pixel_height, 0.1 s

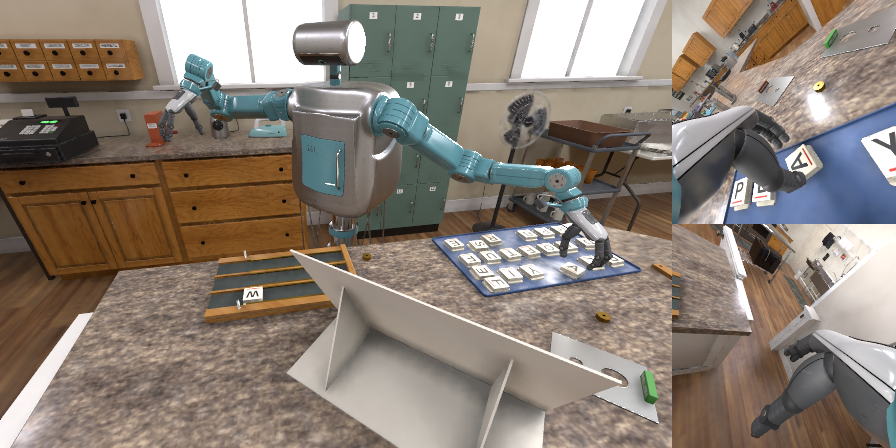R -503 228 1044, 0 100 0, -63 0 -77, 96, tips 15 -12 123, 21 106 124, 4 106 125. L 659 491 696, 1 100 -2, -53 2 85, 51, tips 15 -14 124, 21 -80 126, 4 -80 126. Base. Camera 542, 0 48 88, 100 1 0

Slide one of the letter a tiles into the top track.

R184134314 L575263035500501500501t500500500i500501500 B500500500
